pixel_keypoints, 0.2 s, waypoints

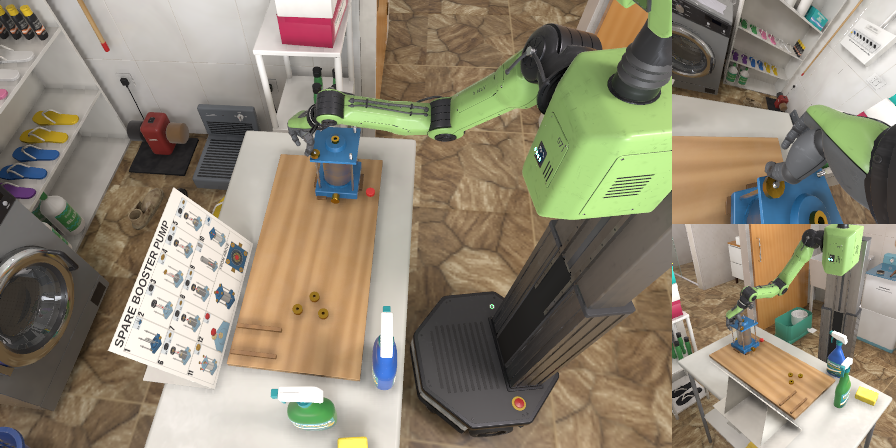R -89 -217 1287, 6 54 84, -74 -54 40, 17, tips 26 26 124, 15 72 126, 6 43 74, -10 41 66. Base. Camera 1169, -7 -54 -84

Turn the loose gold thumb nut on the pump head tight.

R468334504476383505469376503t489502500i500499500m500500500r500500500 B500500500
